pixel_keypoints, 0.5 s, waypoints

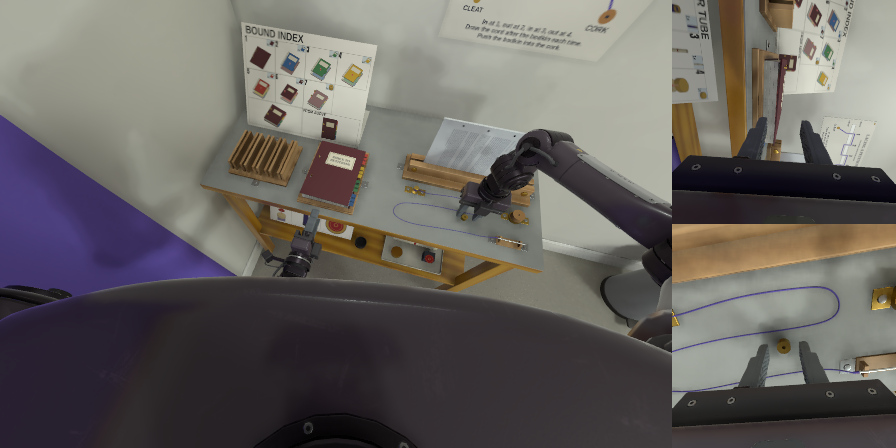R 394 -28 762, 0 43 91, 95 30 -14, 36. L -59 -17 726, 28 -85 45, 2 -47 -89, 40. Base. Camera 707, 0 -42 -91

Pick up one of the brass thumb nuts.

R649457517618483515637492515 L464546500 B500500500
